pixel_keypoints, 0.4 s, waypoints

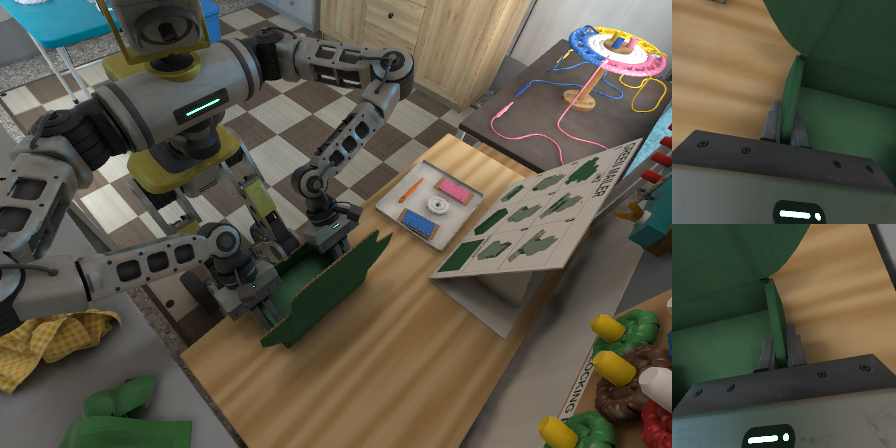R -125 202 664, 38 83 40, -73 54 -43, 10. L 27 89 752, 39 83 41, -72 55 -43, 9. Base. Camera 687, 6 -57 -82

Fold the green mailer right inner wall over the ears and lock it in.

R407585515449639520424670498 L489494508500573494520547513 B500500500
